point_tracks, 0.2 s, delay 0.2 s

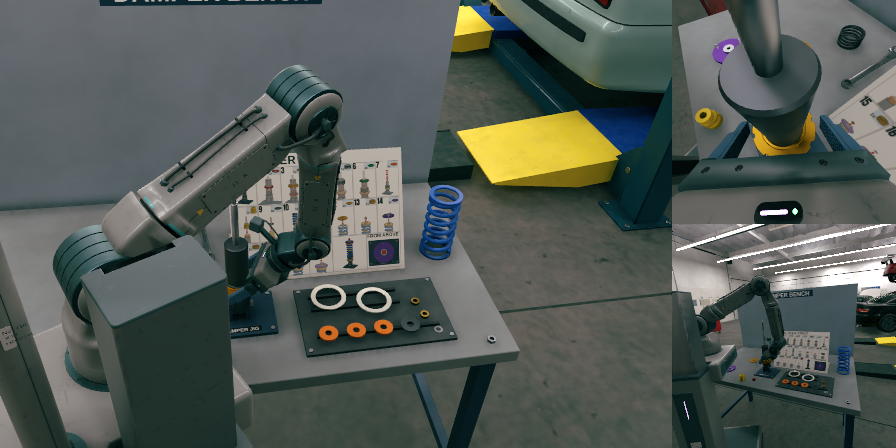R -210 125 1359, -74 44 52, 19 -60 78, 101. Base. Camera 1053, 6 -79 -62
0: (275.8, 258.6, 1.297)
1: (228.3, 301.0, 1.311)
2: (245.9, 263.1, 1.406)
base: (0.000, 0.000, 0.000)

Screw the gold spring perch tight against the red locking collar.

0: (273.5, 240.8, 1.341)
1: (247.9, 299.8, 1.318)
2: (227.2, 264.2, 1.400)
